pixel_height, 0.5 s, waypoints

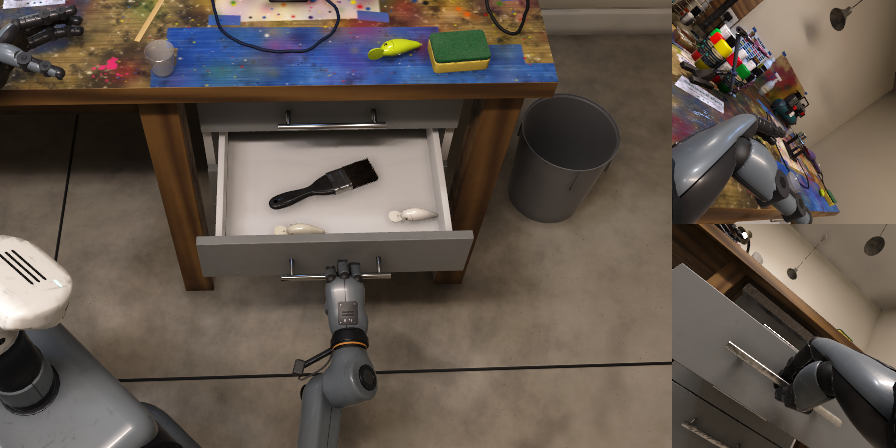R 42 1334 725, -4 58 82, -2 -82 58, 0, tips 16 42 123, 24 52 125, 6 50 123, -13 52 121. L -391 953 917, 100 -4 -1, -1 1 -100, 96, tips 17 13 122, 29 -106 124, 6 -107 125, -18 -107 121. Camera 1354, 3 85 53, 100 -3 0

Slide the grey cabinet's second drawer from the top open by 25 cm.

R336275025500501500500t500497500i500503500m500503499r500504500 L063043402500500500500
